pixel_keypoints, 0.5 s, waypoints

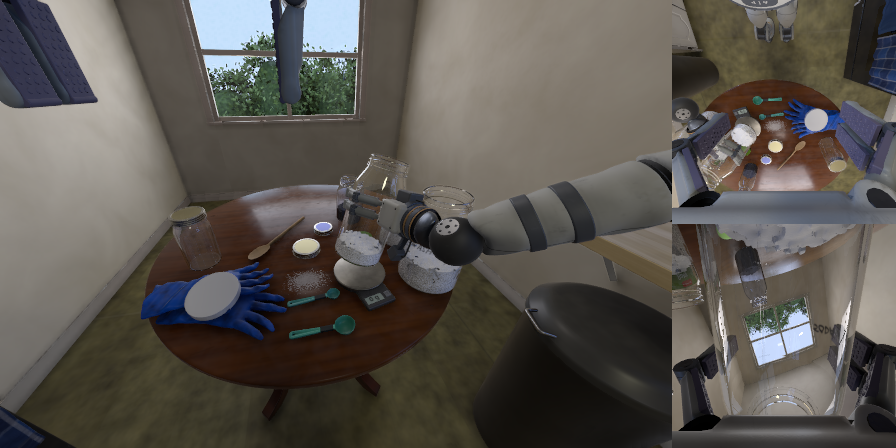R 81 -53 516, -38 -33 86, -90 -6 -42, 112. L -95 -74 137, 0 85 52, -99 7 -11, 120. Camera 460, 0 -85 -52

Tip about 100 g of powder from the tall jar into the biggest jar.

R581472456560466468526428454 L213045493
